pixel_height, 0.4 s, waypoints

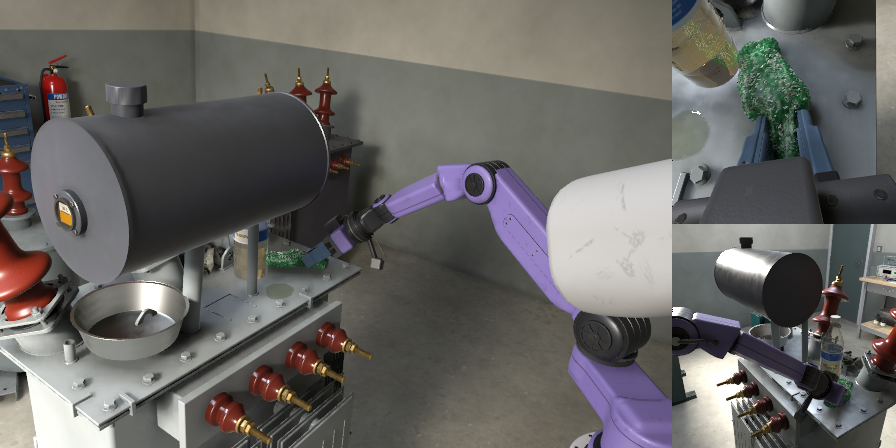R -11 546 1133, -69 68 24, 33 0 94, 27. Camera 577, 3 38 93, 100 -8 0

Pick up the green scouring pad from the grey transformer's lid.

R330243081492495478497
